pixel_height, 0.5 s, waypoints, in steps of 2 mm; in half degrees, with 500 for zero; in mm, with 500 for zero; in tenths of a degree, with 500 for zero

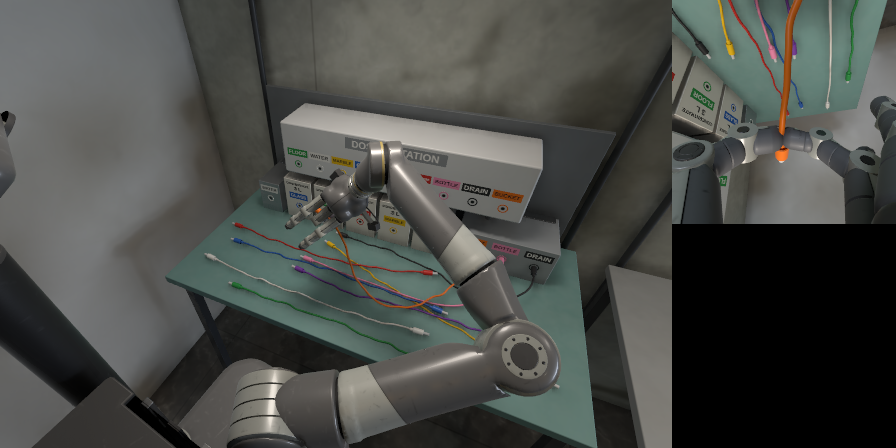R -42 570 702, -47 79 39, -68 -5 -73, 0, tips 0 -12 158, 30 95 177, 0 7 161, -30 94 177. Base. Camera 1648, -1 65 76, 100 2 0

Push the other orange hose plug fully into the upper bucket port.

R363197574508530507500t500519487i500499500m500470476r500500500 B500500500
